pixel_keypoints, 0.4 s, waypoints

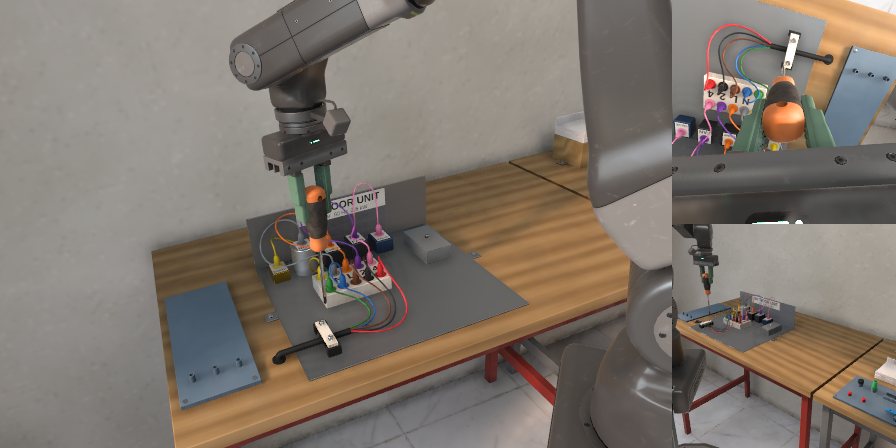R -33 -22 747, 10 89 44, -76 35 -54, 31. Base. Camera 1333, -10 -88 -46

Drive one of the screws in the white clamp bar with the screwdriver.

R457365496479476497459491499 B500500500
